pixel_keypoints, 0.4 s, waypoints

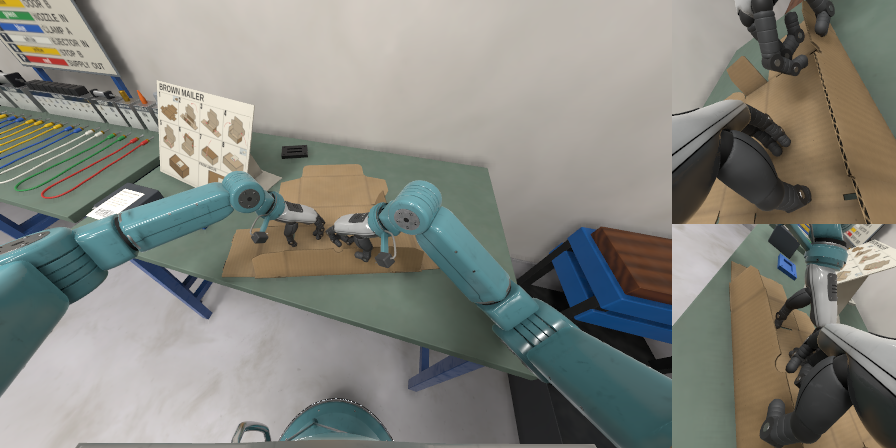R 28 67 536, -3 68 73, -80 -45 39, 23, tips 15 21 107, 17 73 107, 6 44 75. L -82 40 610, 0 66 75, -90 33 -29, 51, tips 14 -14 124, 21 -81 125, 4 -78 125. Base. Head 0 49. Camera 1302, 0 -66 -75

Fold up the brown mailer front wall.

R531482384529545411515535402t500500499i500500500m500500500 L463479516455533512481517515t498503500i500499500m500497500 B500500500
